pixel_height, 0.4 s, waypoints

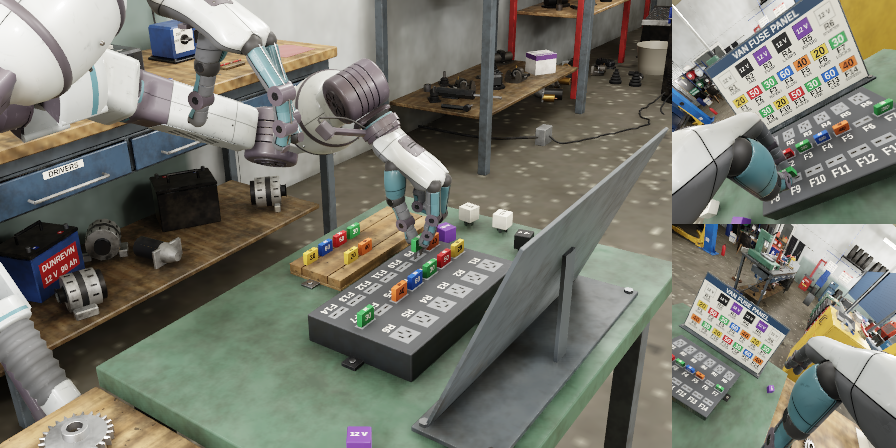R -122 255 850, 0 100 0, 81 0 -59, 119, tips 21 -14 152, 30 130 154, 6 130 155. L 108 535 1109, 2 100 -3, -85 3 53, 0, tips 21 -47 153, 24 -70 155, 9 -56 78. Base. Camera 620, -2 42 91, 100 5 0

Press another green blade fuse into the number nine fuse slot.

R240120365 L418238077500500500500t504485495i503515494m500500500 B500500500
